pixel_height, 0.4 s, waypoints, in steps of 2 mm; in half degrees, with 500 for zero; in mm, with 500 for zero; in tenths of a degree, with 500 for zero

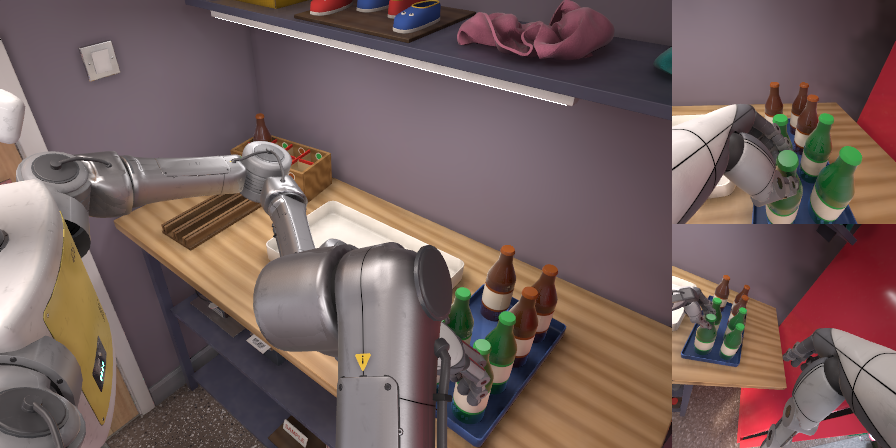R 73 479 323, 0 100 0, 94 0 35, 104, tips 9 -10 133, 25 112 135, 7 113 135, -11 113 131. L 161 667 594, 52 79 -33, -56 2 -83, 23, tips 15 -29 134, 26 -67 135, 7 -70 135, -11 -44 71. Base. Camera 1694, -1 60 80, 100 2 0

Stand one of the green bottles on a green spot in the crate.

R411394607500500500500 L435322515500500500483t501483495i499508497m500509497r500500495 B500499500
